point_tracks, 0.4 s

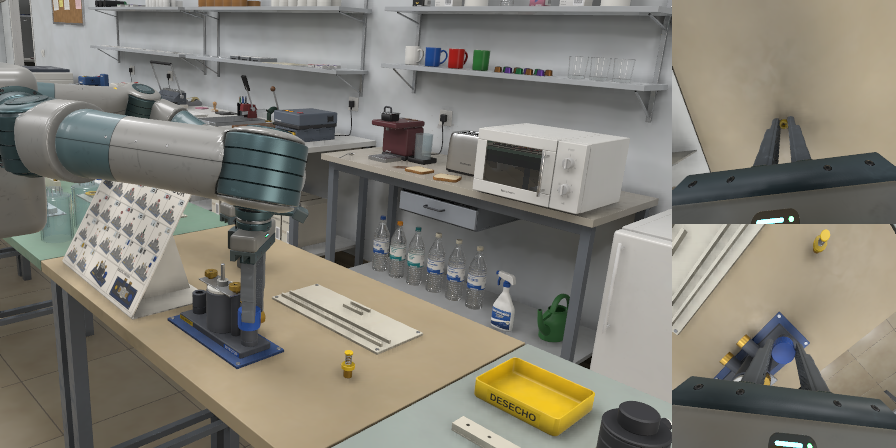R -157 163 1191, -5 96 28, -18 27 -95, 41. L -235 101 1643, -5 96 28, 74 -15 66, 15. Base. Camera 590, 5 -96 -28
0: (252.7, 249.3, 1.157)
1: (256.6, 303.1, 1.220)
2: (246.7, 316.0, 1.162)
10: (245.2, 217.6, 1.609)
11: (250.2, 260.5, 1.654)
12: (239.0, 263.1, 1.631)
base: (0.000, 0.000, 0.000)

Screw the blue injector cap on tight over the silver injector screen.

0: (250.6, 250.4, 1.154)
1: (264.1, 309.0, 1.198)
2: (235.1, 312.3, 1.177)
10: (245.2, 217.6, 1.609)
11: (249.2, 260.8, 1.653)
12: (240.0, 263.0, 1.633)
base: (0.000, 0.000, 0.001)
